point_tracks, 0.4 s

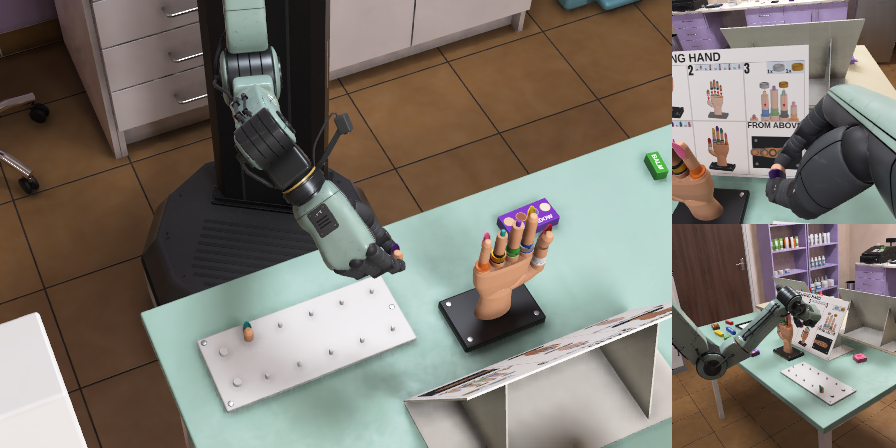R 84 47 1652, 61 35 71, 23 77 -59, 3, tips 19 40 148, 21 71 150, 8 54 76, -13 51 68. Base. Camera 1562, 1 -61 -79
0: (342.6, 226.5, 1.567)
1: (389.7, 248.9, 1.659)
2: (393.8, 261.4, 1.645)
3: (0.019, 0.040, 0.148)
4: (0.021, 0.071, 0.150)
5: (0.008, 0.054, 0.076)
6: (-0.013, 0.051, 0.068)
base: (0.000, 0.000, 0.000)

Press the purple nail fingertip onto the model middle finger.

0: (399.4, 195.6, 1.556)
1: (446.4, 224.0, 1.642)
2: (449.2, 234.8, 1.630)
3: (0.020, 0.052, 0.145)
4: (0.023, 0.060, 0.147)
